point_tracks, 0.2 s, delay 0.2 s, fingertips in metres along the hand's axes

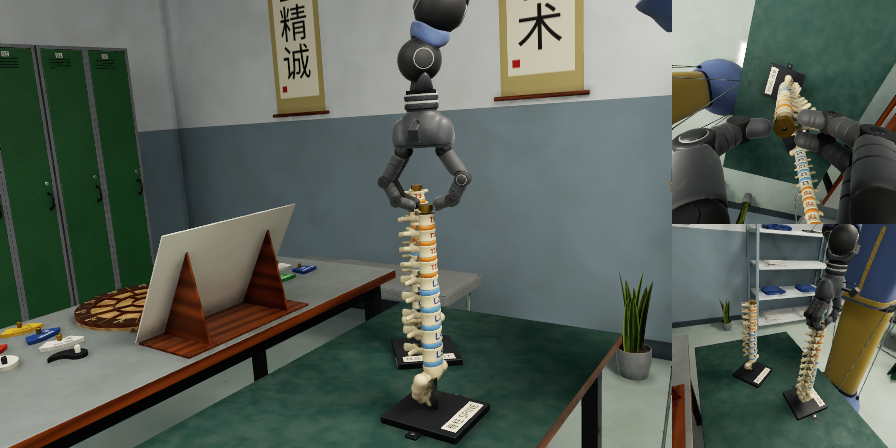R 164 -28 1120, 7 98 18, -92 -1 38, 28, tips 0 -26 158, 15 25 160, -15 25 160. Base. Camera 596, -7 -98 -18
0: (422.0, 141.5, 1.099)
1: (437.9, 207.6, 1.111)
2: (412.0, 207.7, 1.130)
3 thumb: (0.000, -0.026, 0.158)
4 index: (0.015, 0.025, 0.160)
5 middle: (-0.015, 0.025, 0.160)
base: (0.000, 0.000, 0.000)

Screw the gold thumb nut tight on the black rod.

0: (422.5, 142.1, 1.100)
1: (435.6, 208.2, 1.113)
2: (415.4, 208.1, 1.130)
3 thumb: (0.000, -0.024, 0.159)
4 index: (0.015, 0.016, 0.160)
5 middle: (-0.015, 0.016, 0.160)
